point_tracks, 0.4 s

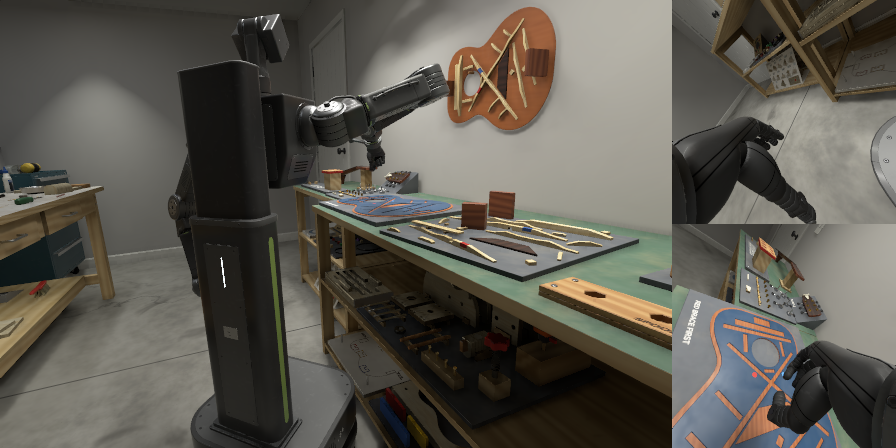R 148 -207 1341, 5 98 21, 30 -22 93, 9, tips 15 24 90, 15 55 91, 5 37 62, -8 34 56, -18 33 50. L -408 349 1291, 3 96 29, -21 28 -93, 81, tips 13 10 103, 18 -89 104, 3 -90 105, -11 -90 102, -24 -88 86. Base. Camera 1035, -5 -98 -22
0: (371.3, 140.2, 1.316)
1: (371.4, 171.4, 1.328)
2: (372.8, 170.8, 1.355)
3: (0.015, 0.024, 0.090)
4: (0.015, 0.055, 0.091)
5: (0.005, 0.037, 0.062)
6: (-0.008, 0.034, 0.056)
7: (-0.018, 0.033, 0.050)
10: (224.7, 285.6, 1.257)
11: (221.6, 321.2, 1.244)
12: (235.0, 307.1, 1.338)
13: (0.013, 0.010, 0.103)
14: (0.018, -0.089, 0.104)
15: (0.003, -0.090, 0.105)
16: (-0.011, -0.090, 0.102)
17: (-0.024, -0.088, 0.086)
base: (0.000, 0.000, 0.000)

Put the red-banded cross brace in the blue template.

0: (383.4, 145.2, 1.201)
1: (385.4, 179.3, 1.213)
2: (382.7, 178.7, 1.241)
3: (0.015, 0.024, 0.091)
4: (0.014, 0.055, 0.092)
6: (-0.007, 0.034, 0.056)
7: (-0.018, 0.032, 0.050)
10: (224.8, 285.5, 1.256)
11: (221.6, 321.2, 1.243)
12: (235.0, 307.0, 1.337)
